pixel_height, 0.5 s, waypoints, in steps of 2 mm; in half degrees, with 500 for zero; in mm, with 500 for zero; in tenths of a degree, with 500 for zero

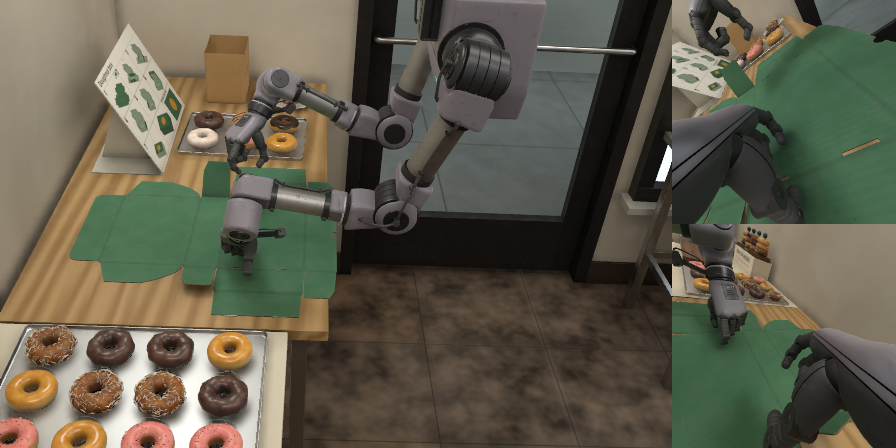R -167 970 1621, 9 96 -26, -74 -11 -66, 35, tips 15 12 113, 24 81 114, 5 43 75, -11 40 66, -27 38 59. L -148 1077 1379, 0 100 0, 19 0 -98, 35, tips 15 -12 113, 24 -80 114, 5 -44 75, -11 -40 66, -27 -38 60. Base. Camera 1922, 3 57 82, 100 -5 0

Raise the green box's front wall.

R295183455489525491499t500501500i500500500m500500500r500500500l500500500 L246265419500501500503t498500501i500495502m500500500r500500500l500500500 B500500500
